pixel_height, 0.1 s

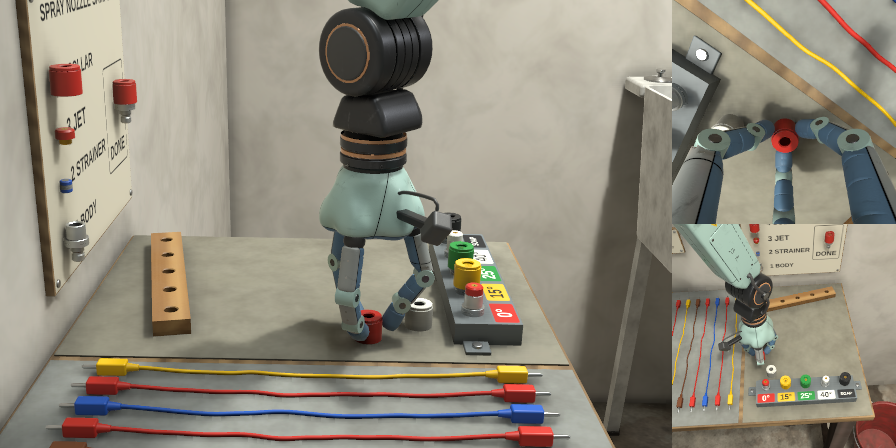R 38 350 741, 1 100 0, -100 1 -8, 25, tips 0 -19 147, 18 11 147, -18 10 147. Camera 373, 1 33 94, 100 -2 0

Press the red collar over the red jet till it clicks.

R369315023500500500484t500504500i497498500m504498500
